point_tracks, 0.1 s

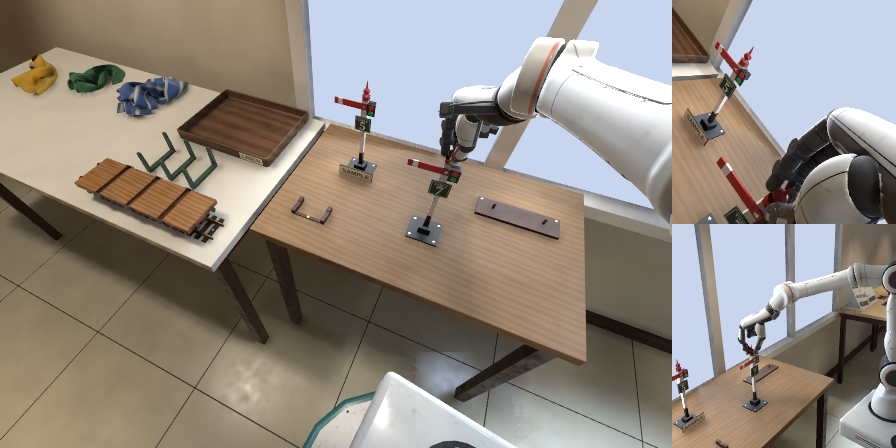R 252 -150 680, 2 54 84, 2 -84 54, 9, tips 21 51 177, 35 82 178, 9 81 178, -14 61 80, -31 59 73. Base. Camera 738, 0 -60 -80
0: (472.0, 104.7, 0.579)
1: (454.2, 157.6, 0.672)
2: (451.7, 147.9, 0.688)
3: (0.021, 0.051, 0.177)
4: (0.035, 0.082, 0.178)
5: (0.009, 0.081, 0.178)
6: (-0.014, 0.061, 0.080)
7: (-0.031, 0.059, 0.073)
base: (0.000, 0.000, 0.000)

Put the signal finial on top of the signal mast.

0: (472.0, 105.0, 0.580)
1: (454.5, 158.4, 0.672)
2: (451.5, 147.8, 0.689)
3: (0.021, 0.050, 0.177)
4: (0.035, 0.084, 0.178)
5: (0.009, 0.084, 0.178)
6: (-0.014, 0.062, 0.079)
7: (-0.030, 0.059, 0.073)
